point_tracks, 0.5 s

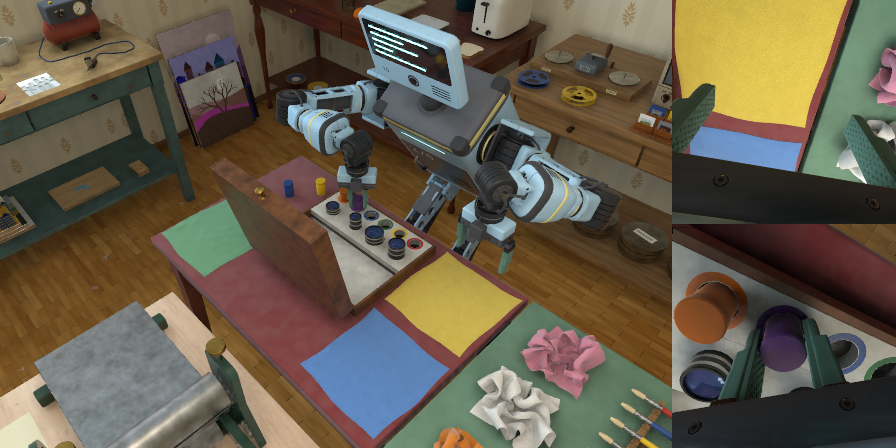R 67 -64 1663, 5 74 67, 99 6 -14, 32. L 338 69 1276, 3 74 67, 65 49 -58, 110. Base. Camera 1126, -4 -74 -67
0: (356.3, 170.0, 1.583)
1: (348.6, 201.5, 1.667)
2: (365.6, 202.5, 1.660)
10: (488.4, 214.1, 1.195)
11: (503.6, 268.0, 1.238)
12: (458.7, 238.6, 1.314)
base: (0.000, 0.000, 0.000)

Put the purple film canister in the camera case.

0: (356.3, 170.1, 1.583)
1: (346.9, 201.5, 1.668)
2: (367.4, 202.7, 1.659)
